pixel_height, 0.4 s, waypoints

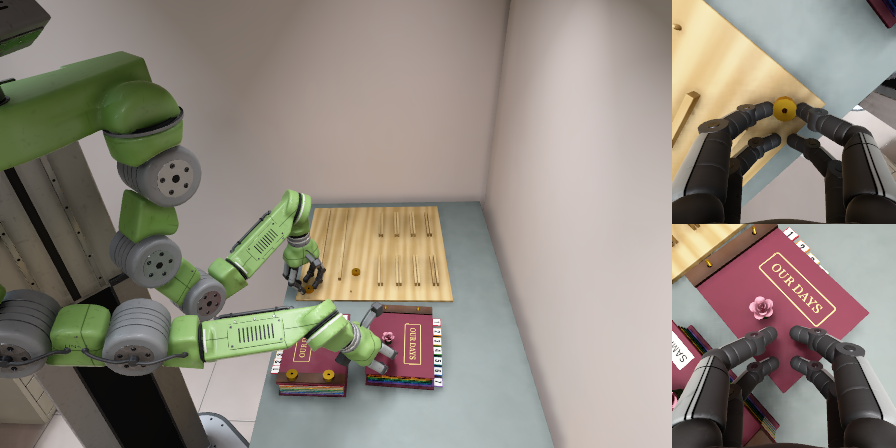R 37 837 685, 43 82 38, 66 0 -75, 12, tips 18 -14 146, 18 14 147, -18 14 146, -18 -13 147. L -147 880 972, 0 100 0, -84 0 -54, 20, tips 18 18 146, 18 -18 147, -18 -10 144, -18 11 144. Base. Camera 904, -4 57 82, 100 7 0

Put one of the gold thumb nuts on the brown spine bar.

R379354063500500500501t500500500i500501499m500502501r500497501 L305274057500500500484t500491497i500513496m500505498r500494498 B500500500
